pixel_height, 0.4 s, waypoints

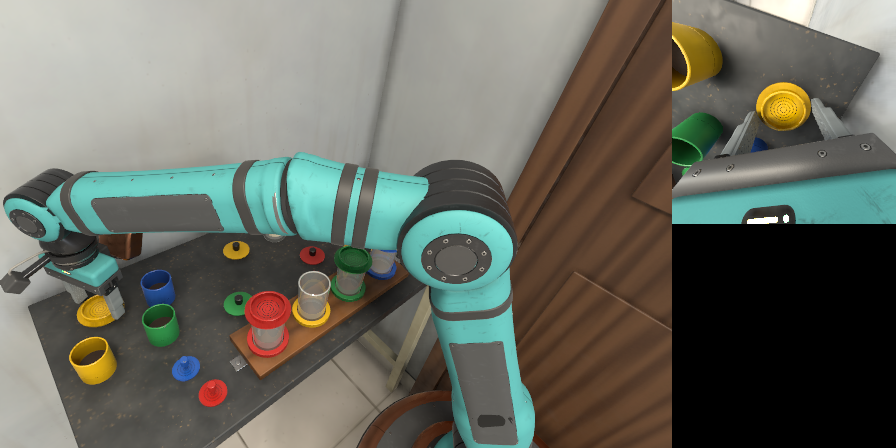R -366 586 426, 0 100 0, -94 0 33, 74. Camera 613, 7 63 77, 99 -12 0

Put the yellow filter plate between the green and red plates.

R098303024500500500460
